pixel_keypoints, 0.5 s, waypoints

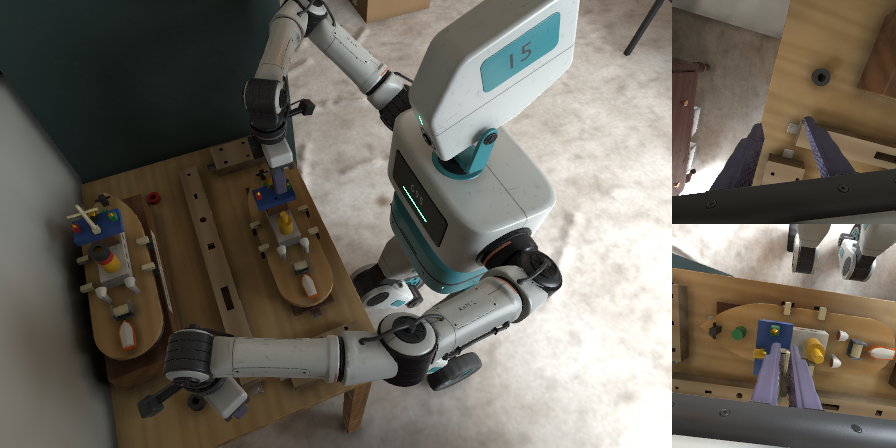R -128 -89 1034, 0 54 84, 38 78 -50, 11. L -196 318 834, 0 54 84, -73 -58 37, 56. Base. Camera 1011, 0 -54 -84

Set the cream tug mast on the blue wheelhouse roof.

R433398513438445509441455514 L378733500 B500500500
